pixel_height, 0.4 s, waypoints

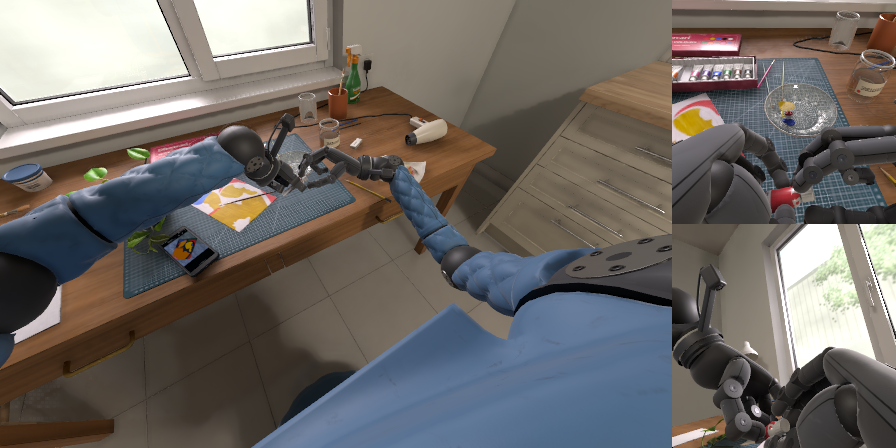R -70 364 445, -81 37 -45, -58 -62 53, 18, tips 17 30 123, 25 64 124, 6 64 125, -13 41 66. L -93 382 433, 59 80 15, 62 -32 -72, 5, tips 18 -31 107, 25 -59 109, 6 -45 63, -14 -43 56. Camera 478, 0 78 63, 100 0 0

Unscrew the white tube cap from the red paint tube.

R307176115449523472499t500500500i500500500m500501500r500500499 L298185095521490511495t502493498i500507497m500500501r500500500
